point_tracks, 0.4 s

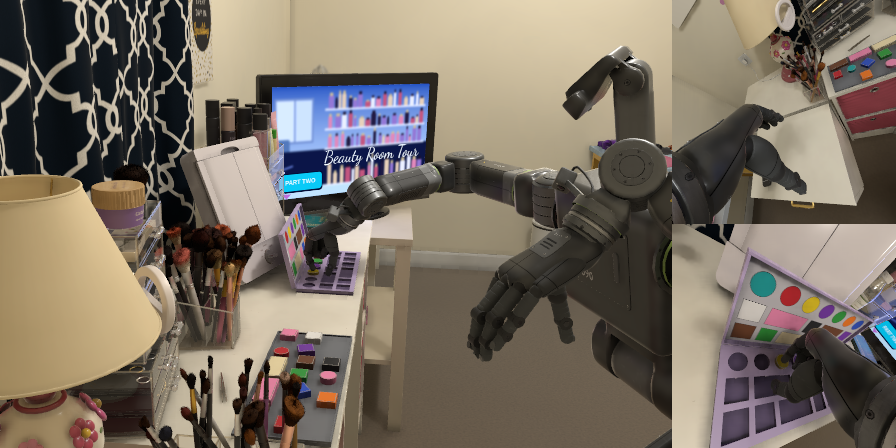R -36 105 1592, -6 96 28, -81 -21 54, 18, tips 15 24 124, 15 69 124, 7 44 74, -10 40 66, -22 39 60. L 219 134 791, -3 96 28, 97 -4 24, 96, tips 15 12 123, 21 -106 124, 4 -106 125, -13 -107 122, -28 -104 102. Camera 568, 3 -96 -28
0: (322.4, 218.6, 1.559)
1: (326.1, 269.2, 1.582)
2: (313.4, 265.3, 1.602)
3: (0.015, 0.024, 0.124)
4: (0.015, 0.069, 0.124)
5: (0.007, 0.044, 0.074)
6: (-0.010, 0.040, 0.066)
7: (-0.022, 0.039, 0.060)
10: (532.6, 239.8, 0.758)
11: (565.5, 333.1, 0.805)
12: (476.2, 341.3, 0.778)
13: (0.015, 0.012, 0.123)
14: (0.021, -0.106, 0.124)
15: (0.004, -0.106, 0.125)
16: (-0.013, -0.107, 0.122)
17: (-0.028, -0.104, 0.102)

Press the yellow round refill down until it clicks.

0: (321.8, 218.4, 1.558)
1: (327.9, 269.2, 1.580)
2: (314.2, 265.5, 1.602)
3: (0.015, 0.022, 0.124)
4: (0.015, 0.073, 0.126)
7: (-0.021, 0.039, 0.059)
10: (531.2, 238.9, 0.759)
11: (564.4, 332.2, 0.806)
12: (475.2, 340.4, 0.778)
